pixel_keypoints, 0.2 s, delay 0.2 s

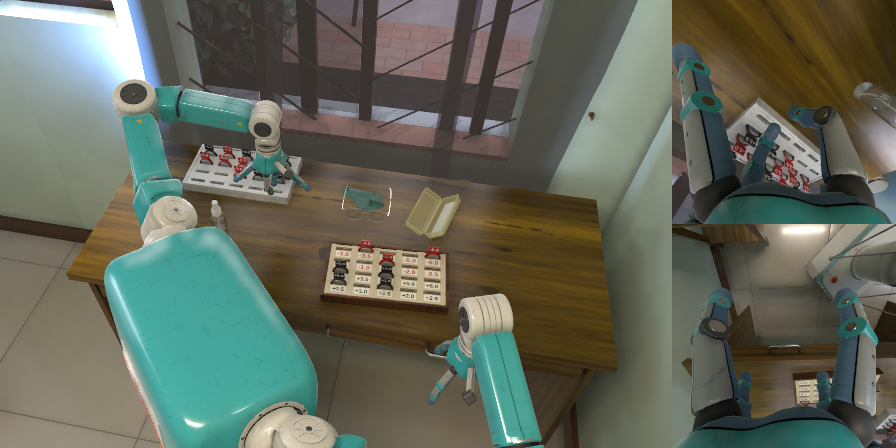R 236 289 1104, 0 67 75, -53 -64 56, 126, tips 0 -73 123, 72 0 123, 0 72 123, -72 0 123. L -163 -96 1532, 0 67 74, -17 73 -66, 16, tips 0 15 123, 94 0 111, 0 -15 124, -95 0 110. Base. Camera 1197, 0 -67 -75

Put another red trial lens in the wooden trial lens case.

R637682500i500500500 L409361533412419533415409529t500500500i503500497m500500500r499500499 B500500500
